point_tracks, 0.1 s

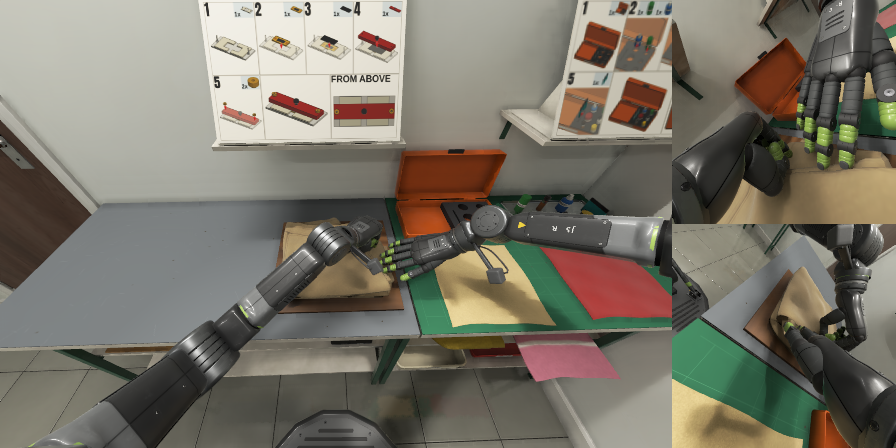R 222 126 645, 2 58 81, -100 -1 3, 30, tips 55 104 74, 27 143 97, 4 153 102, -18 144 98, -40 123 85. L 106 58 688, 24 46 85, -60 76 -24, 0, tips 21 -44 80, 18 -48 125, 6 -44 74, -10 -40 66, -22 -39 60. Base. Head 0 41. Camera 583, 0 -71 -70
0: (432.1, 247.6, 0.547)
1: (427.4, 270.1, 0.644)
2: (408.7, 269.8, 0.646)
3: (0.055, 0.104, 0.074)
4: (0.027, 0.143, 0.097)
5: (0.004, 0.153, 0.102)
6: (-0.018, 0.144, 0.098)
7: (-0.040, 0.123, 0.085)
10: (366.7, 224.4, 0.586)
11: (370.3, 246.2, 0.686)
12: (374.3, 240.7, 0.690)
13: (0.021, -0.044, 0.080)
14: (0.018, -0.048, 0.125)
15: (0.006, -0.044, 0.074)
16: (-0.010, -0.040, 0.066)
17: (-0.022, -0.039, 0.060)
base: (0.000, 0.000, 0.000)
head: (-0.001, 0.721)

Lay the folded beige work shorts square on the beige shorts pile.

3: (0.056, 0.104, 0.074)
10: (366.5, 225.9, 0.589)
11: (370.1, 247.4, 0.689)
12: (374.0, 241.9, 0.694)
13: (0.022, -0.045, 0.080)
14: (0.017, -0.048, 0.124)
15: (0.006, -0.044, 0.075)
16: (-0.010, -0.040, 0.067)
head: (0.001, 0.721)
